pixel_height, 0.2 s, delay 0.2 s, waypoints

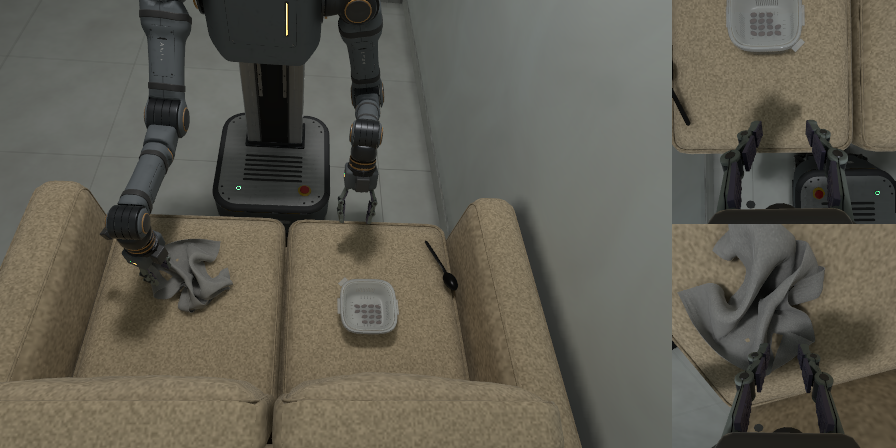R -344 968 437, 0 100 0, -36 0 -93, 38. L 135 913 589, 1 93 -37, -100 0 -2, 58. Camera 1033, 8 85 52, 100 -9 0

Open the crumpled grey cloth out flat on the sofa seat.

R159278025499498499500 L354215120501500499500
